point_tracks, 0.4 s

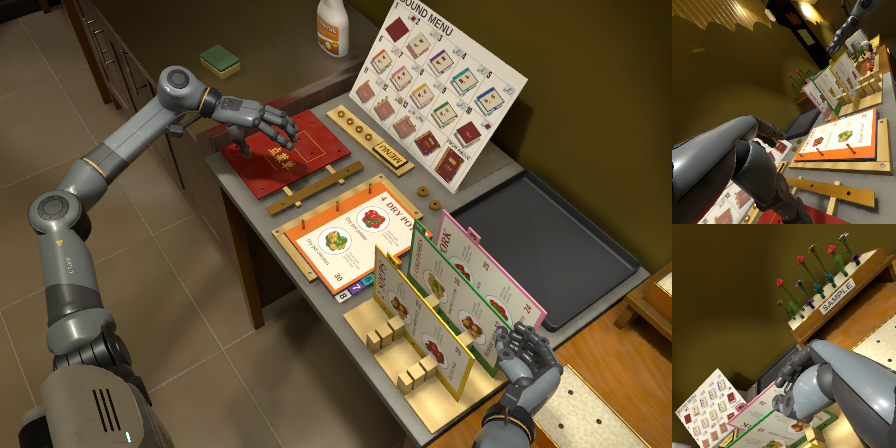R 256 162 859, -19 -62 76, 97 2 26, 8, tips 17 34 123, 25 60 124, 6 59 125, -14 59 121. L -145 -164 1260, 49 60 63, -85 16 50, 96, tips 17 13 122, 29 -106 123, 6 -107 125, -18 -107 121. Base. Camera 1042, -1 -61 -79
0: (548.9, 404.0, 0.768)
1: (501.9, 334.0, 0.856)
2: (519.3, 333.4, 0.863)
3: (0.017, 0.034, 0.123)
4: (0.025, 0.060, 0.124)
5: (0.006, 0.059, 0.125)
6: (-0.014, 0.059, 0.121)
10: (233.6, 105.6, 1.184)
11: (246.1, 152.4, 1.289)
12: (289.0, 140.1, 1.231)
13: (0.017, 0.013, 0.122)
14: (0.029, -0.106, 0.123)
15: (0.006, -0.107, 0.125)
16: (-0.018, -0.107, 0.121)
base: (0.000, 0.000, 0.000)

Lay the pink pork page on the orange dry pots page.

0: (607.8, 387.4, 0.820)
1: (545.0, 334.2, 0.911)
2: (560.6, 328.4, 0.918)
3: (0.016, 0.034, 0.123)
4: (0.025, 0.059, 0.124)
6: (-0.013, 0.059, 0.121)
10: (233.6, 105.6, 1.185)
11: (246.1, 152.5, 1.289)
12: (289.0, 140.2, 1.231)
